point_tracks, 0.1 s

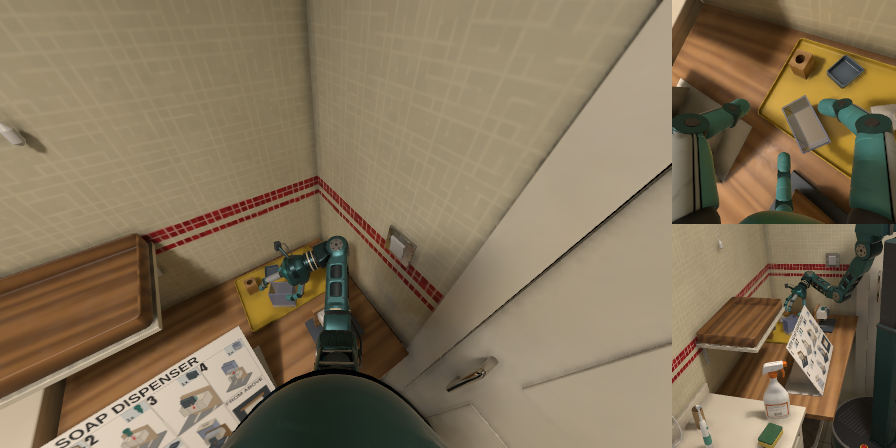R -189 197 730, -64 54 55, 67 4 74, 90, tips 0 -53 152, 46 27 153, -46 27 152. Base. Camera 818, 0 -70 -71
0: (297.1, 267.3, 0.665)
1: (261.7, 286.1, 0.690)
2: (291.0, 280.8, 0.771)
3: (0.000, -0.053, 0.152)
4: (0.046, 0.027, 0.153)
5: (-0.046, 0.027, 0.152)
base: (0.000, 0.000, 0.000)

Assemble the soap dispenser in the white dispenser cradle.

0: (297.5, 266.4, 0.669)
1: (262.4, 285.6, 0.694)
2: (291.5, 279.8, 0.776)
4: (0.046, 0.026, 0.153)
5: (-0.046, 0.026, 0.152)
